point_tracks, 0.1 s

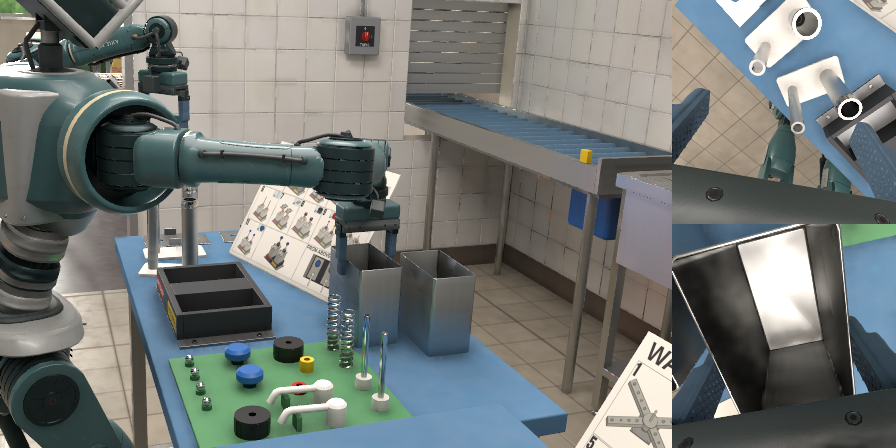R 55 77 1496, -4 96 28, -93 7 -36, 85. L -386 -222 1799, -3 96 28, 82 18 -54, 110. Base. Camera 623, 4 -96 -28
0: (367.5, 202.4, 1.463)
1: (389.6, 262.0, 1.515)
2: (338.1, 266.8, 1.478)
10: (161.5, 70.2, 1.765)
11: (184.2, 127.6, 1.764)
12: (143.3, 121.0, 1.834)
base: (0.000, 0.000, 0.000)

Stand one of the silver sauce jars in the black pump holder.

0: (366.4, 187.8, 1.456)
1: (385.6, 248.2, 1.507)
2: (340.1, 252.5, 1.472)
10: (161.4, 70.2, 1.765)
11: (184.2, 127.6, 1.764)
12: (143.3, 121.0, 1.834)
